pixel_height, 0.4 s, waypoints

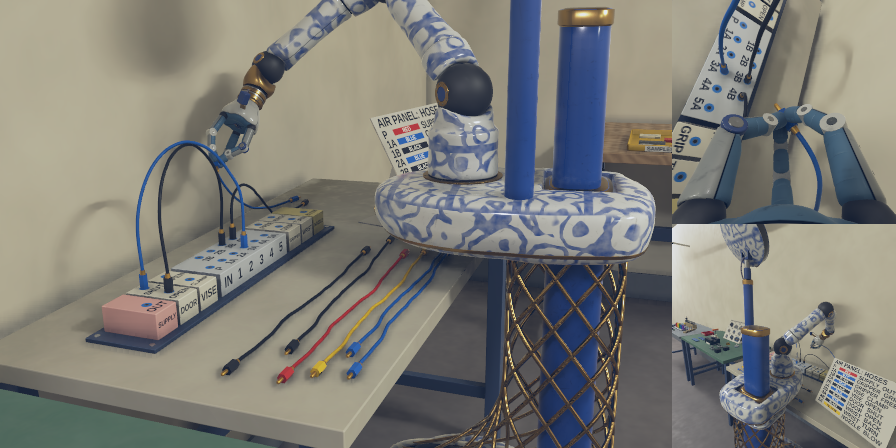R -260 315 1631, -41 72 -57, -86 -10 50, 2, tips 0 -5 141, 10 3 144, -12 2 144. Base. Camera 530, -1 27 96, 100 3 0

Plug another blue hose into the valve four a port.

R237164208525468533507t500511493i476490482m525490482 B500500500
